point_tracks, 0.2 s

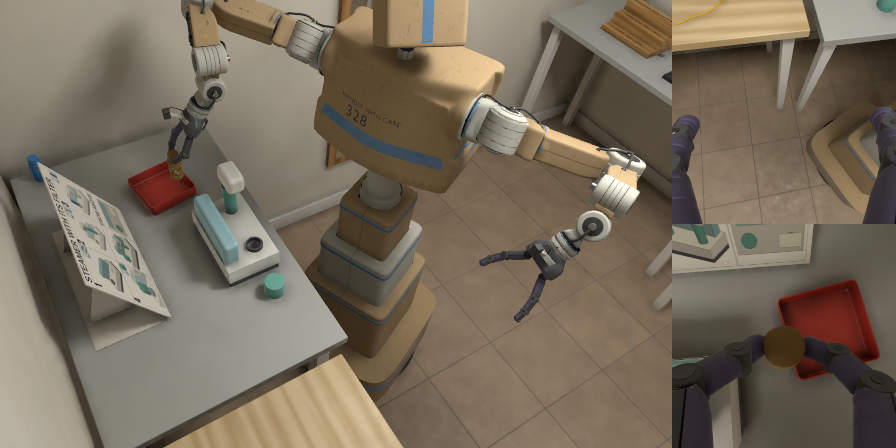R -443 -189 1564, -54 69 49, -41 -72 56, 23, tips 0 -20 145, 0 19 145. L 374 145 1289, -70 60 39, -38 -78 50, 126, tips 0 75 146, 0 -74 147. Base. Camera 1320, 7 -64 -76
0: (191.0, 119.5, 1.505)
1: (174.8, 158.8, 1.552)
2: (170.9, 148.6, 1.576)
3: (0.000, -0.020, 0.145)
4: (0.000, 0.019, 0.145)
10: (546.3, 256.7, 1.242)
11: (484.6, 260.9, 1.325)
12: (518.8, 315.0, 1.252)
13: (0.000, 0.075, 0.146)
14: (0.000, -0.074, 0.147)
base: (0.000, 0.000, 0.000)

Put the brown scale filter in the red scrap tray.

0: (182.8, 124.0, 1.543)
1: (165.4, 159.4, 1.595)
2: (163.6, 152.6, 1.612)
3: (0.000, 0.004, 0.133)
4: (0.000, -0.017, 0.126)
10: (546.3, 256.7, 1.242)
11: (484.5, 260.9, 1.325)
12: (518.7, 315.0, 1.252)
